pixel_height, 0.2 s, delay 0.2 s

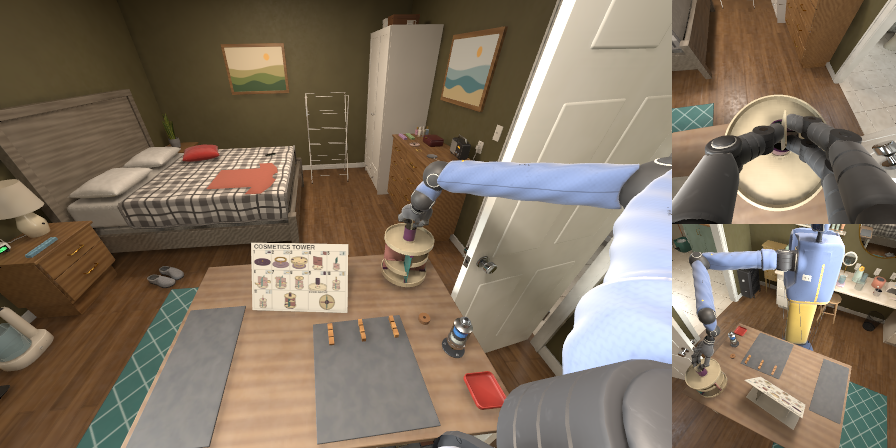R 322 591 875, 15 76 63, 98 -5 -17, 0, tips 0 -10 176, 15 10 178, -15 11 178. Head -26 34. Camera 916, -1 56 83, 100 2 0

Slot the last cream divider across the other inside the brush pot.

R412220326t500506497i500495498m500494498
